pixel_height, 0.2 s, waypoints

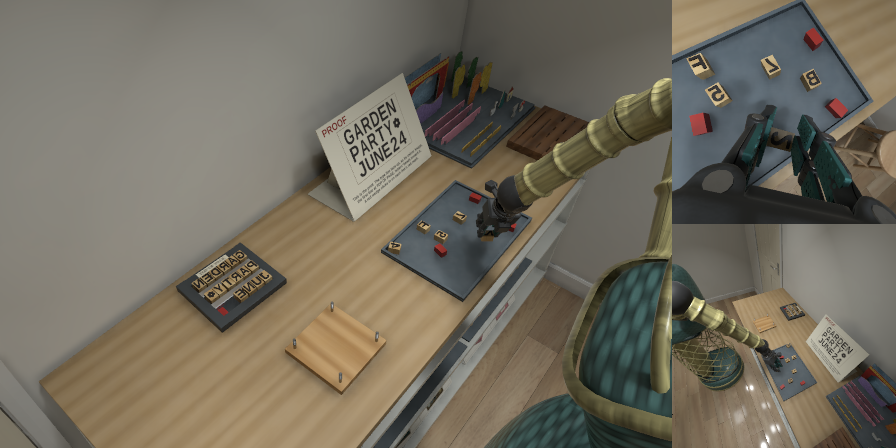R 426 1057 1047, -1 91 42, 100 0 3, 31. Base. Camera 1149, 0 71 71, 100 -1 0

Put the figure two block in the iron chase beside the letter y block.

R473227099499506500492 B500500500
